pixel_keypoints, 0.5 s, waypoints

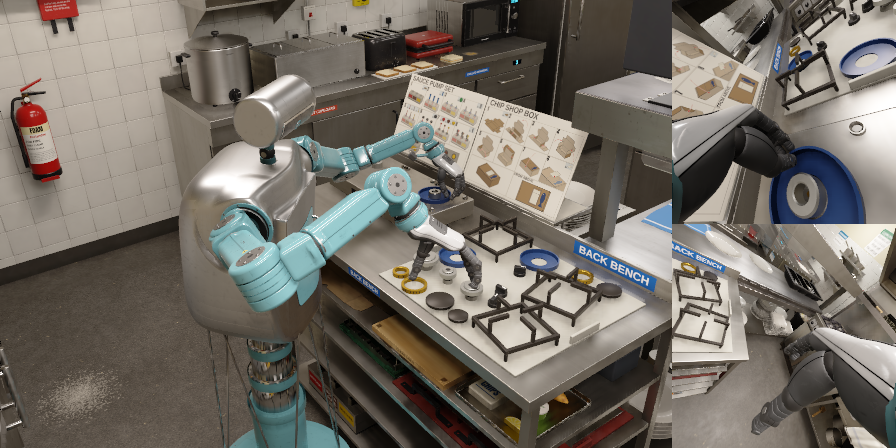R 209 103 1244, 5 88 47, 98 6 -21, 96, tips 15 -12 123, 21 106 124, 4 106 125. L 371 -95 2086, 3 88 46, -88 -19 43, 4, tips 14 -38 123, 21 -57 125, 3 -57 124. Base. Camera 1006, -5 -88 -47

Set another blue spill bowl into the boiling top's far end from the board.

R607497500 L613399496607448497617451495t501506501i500494500m501495501 B500500500
